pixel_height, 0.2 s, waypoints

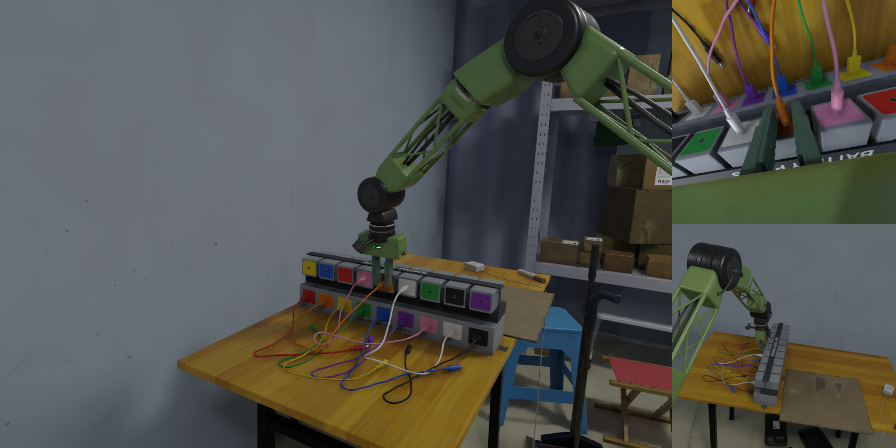R 123 354 1071, 6 99 9, -84 0 54, 20. Base. Camera 472, 0 18 98, 100 -1 0

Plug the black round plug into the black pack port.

R381282131500500500500 B500500500
